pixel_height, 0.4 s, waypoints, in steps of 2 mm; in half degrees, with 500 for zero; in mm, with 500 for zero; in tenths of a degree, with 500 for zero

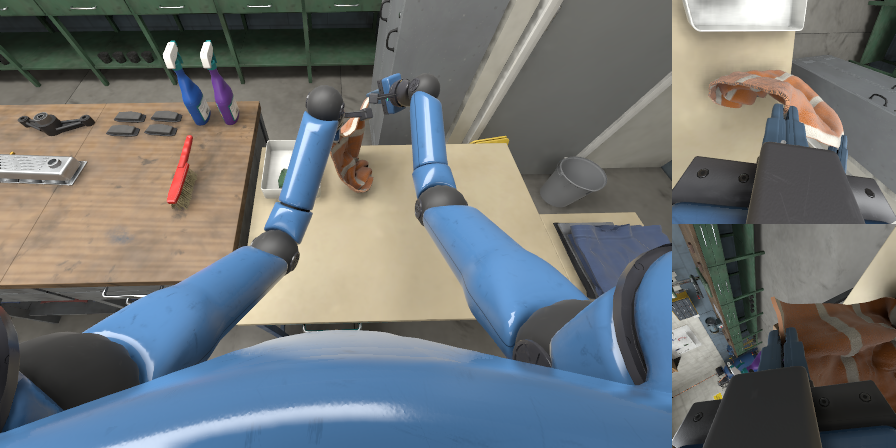R 116 544 758, -46 57 68, 31 82 -48, 7. L -5 541 599, 7 82 57, 9 -57 81, 4. Base. Camera 1616, 0 88 48, 100 0 0

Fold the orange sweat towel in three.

R381088556502508502498 L333121557501500500498 B500500500
